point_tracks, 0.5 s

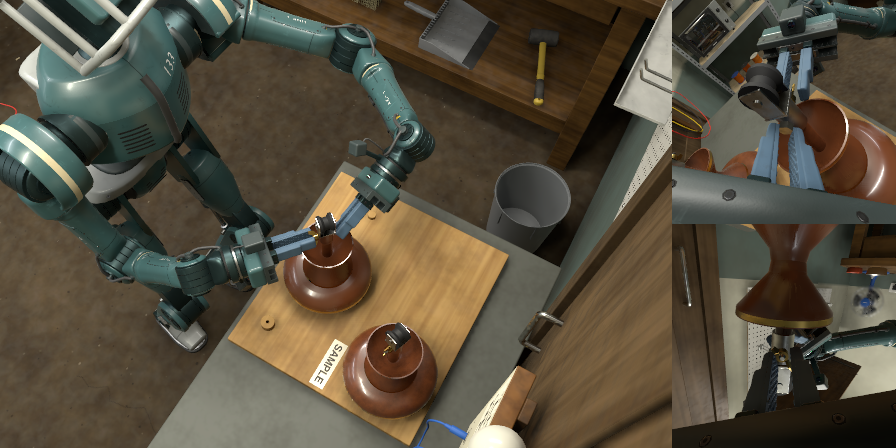R -53 27 1278, 94 -31 15, -32 -66 68, 15. L 9 10 1287, -64 77 6, -23 -27 93, 12. Camera 1365, 0 -46 -89
0: (242.7, 258.6, 1.260)
1: (308.9, 244.5, 1.266)
2: (303.3, 231.7, 1.290)
10: (382.0, 177.9, 1.279)
11: (338.0, 226.2, 1.302)
12: (342.2, 231.0, 1.272)

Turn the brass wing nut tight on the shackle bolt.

0: (242.8, 258.8, 1.259)
1: (308.4, 239.3, 1.249)
2: (304.1, 237.4, 1.307)
10: (381.9, 177.9, 1.279)
11: (338.7, 227.1, 1.296)
12: (341.3, 230.1, 1.277)
